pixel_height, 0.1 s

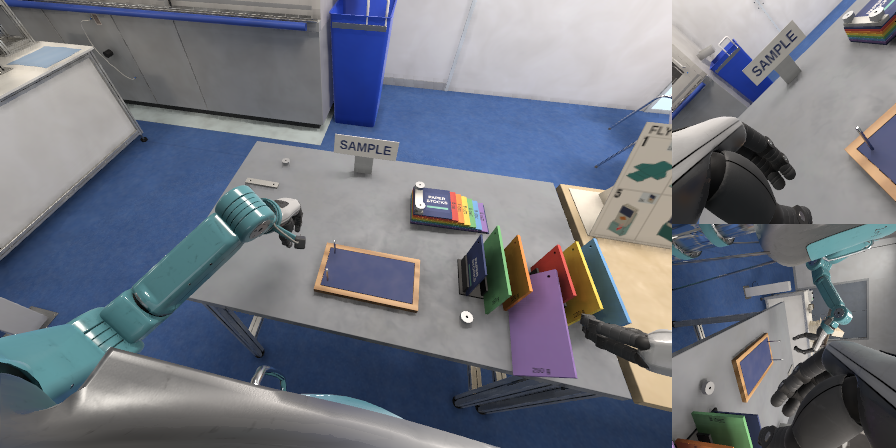R 401 423 127, -3 78 62, -99 -10 8, 22, tips 15 28 124, 21 65 126, 4 66 125. L -103 527 374, 0 100 0, -22 0 -98, 29, tips 15 -25 125, 21 -69 125, 4 -69 126. Base. Camera 638, 0 79 61, 100 0 0

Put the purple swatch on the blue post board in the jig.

R604356183511507510501t500500501i500500500m500500500 L291234110500500500501t500501499i500500500m500500500 B500500500
